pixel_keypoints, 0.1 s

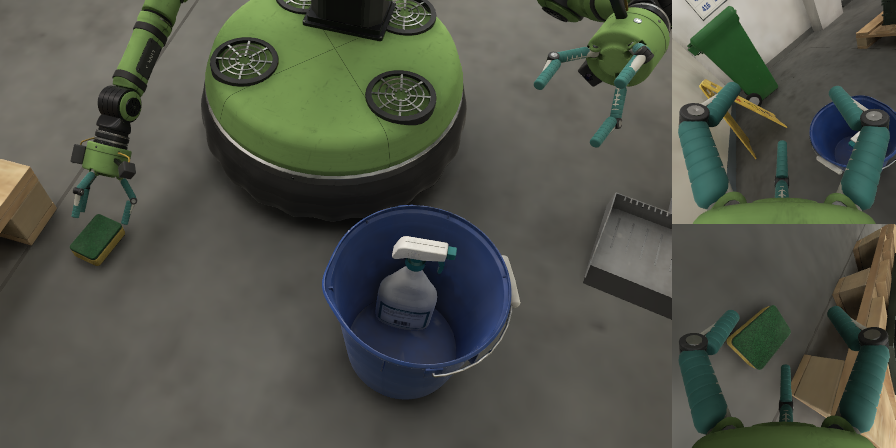R -475 -11 1193, -24 97 5, -22 0 -98, 102. L 291 -139 718, -62 69 -38, -78 -49 39, 102. Camera 1083, 1 -55 -84

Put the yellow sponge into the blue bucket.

R271402504274490505237489505
